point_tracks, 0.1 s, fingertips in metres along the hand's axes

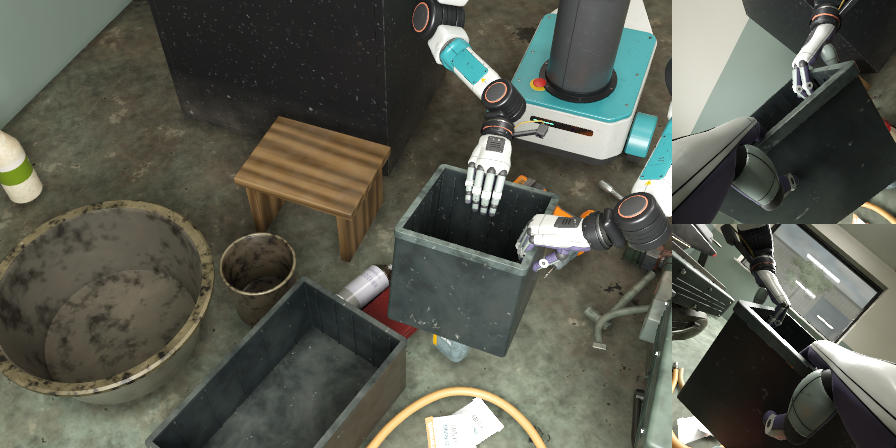R 303 -36 1514, -13 95 29, -25 25 -94, 43, tips 15 16 122, 21 73 123, 4 74 123, -12 73 119, -28 83 106. L 346 64 1378, -31 68 66, 83 53 -16, 2, tips 15 -32 122, 22 -50 120, 4 -48 120, -12 -49 119, -27 -59 107. Camera 1583, -7 -63 -77
0: (501.1, 145.0, 1.480)
1: (490.5, 201.2, 1.544)
2: (488.5, 208.5, 1.485)
3 thumb: (0.015, 0.016, 0.122)
4 index: (0.021, 0.073, 0.123)
5 middle: (0.004, 0.074, 0.123)
6 ring: (-0.012, 0.073, 0.119)
7 little: (-0.028, 0.083, 0.106)
10: (562.2, 212.3, 1.299)
11: (533.8, 262.1, 1.376)
12: (523.1, 255.5, 1.380)
13 thumb: (0.015, -0.032, 0.122)
14 index: (0.022, -0.050, 0.120)
15 middle: (0.004, -0.048, 0.120)
16 ring: (-0.012, -0.049, 0.119)
17 little: (-0.027, -0.059, 0.107)

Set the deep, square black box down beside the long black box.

0: (501.3, 144.5, 1.479)
1: (490.5, 201.2, 1.540)
2: (488.8, 207.7, 1.487)
3 thumb: (0.015, 0.020, 0.122)
4 index: (0.021, 0.071, 0.123)
5 middle: (0.004, 0.070, 0.123)
6 ring: (-0.012, 0.068, 0.119)
7 little: (-0.028, 0.080, 0.107)
10: (565.1, 211.0, 1.295)
11: (533.5, 259.6, 1.374)
12: (523.9, 253.3, 1.376)
13 thumb: (0.019, -0.077, 0.092)
14 index: (0.020, -0.041, 0.116)
15 middle: (0.005, -0.034, 0.111)
16 ring: (-0.012, -0.046, 0.118)
17 little: (-0.026, -0.058, 0.107)
